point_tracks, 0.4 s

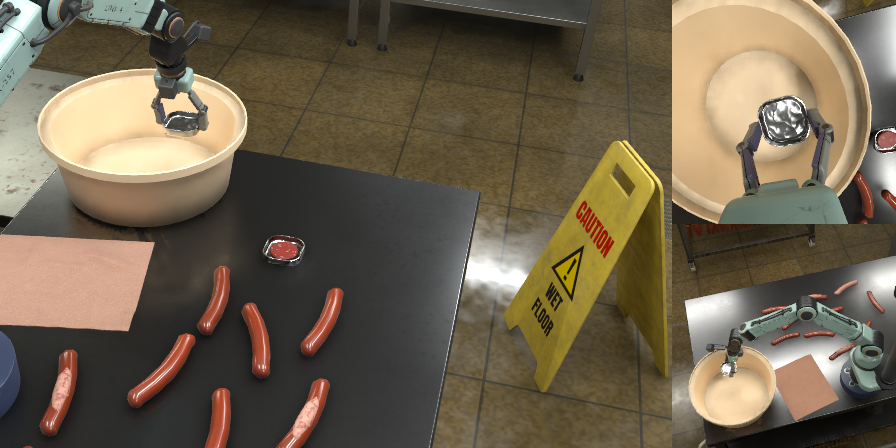R -246 -167 1473, 0 61 79, 98 15 -12, 58. Camera 906, 5 -80 -60
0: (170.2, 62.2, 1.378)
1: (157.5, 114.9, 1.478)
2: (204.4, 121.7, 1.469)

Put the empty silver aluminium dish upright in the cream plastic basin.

0: (151.9, 104.6, 1.464)
1: (140.3, 152.3, 1.562)
2: (184.1, 157.5, 1.556)
